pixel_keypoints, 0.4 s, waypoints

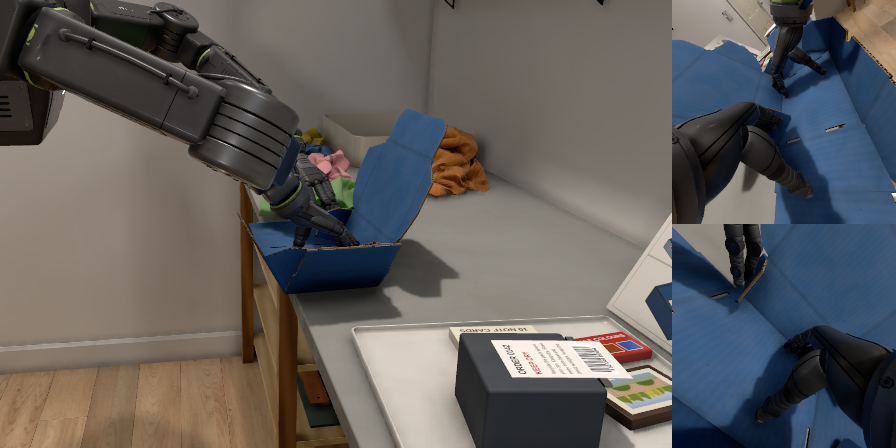R -23 66 1104, 1 96 30, 93 -11 34, 81, tips 12 -12 103, 17 87 105, 3 89 104, -11 90 102, -23 88 86. L -57 -11 1244, 3 97 22, -65 -15 75, 81, tips 13 10 103, 18 -90 104, 3 -89 106, -11 -90 102, -24 -88 86. Base. Camera 390, 3 -96 -28

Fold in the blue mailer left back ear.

R484461501455575501513563501t501502501i500500500m500500501r500500500l500500500 L472397490457490489492502489t499499500i500500500m500498500r500501500l501500500 B500500500
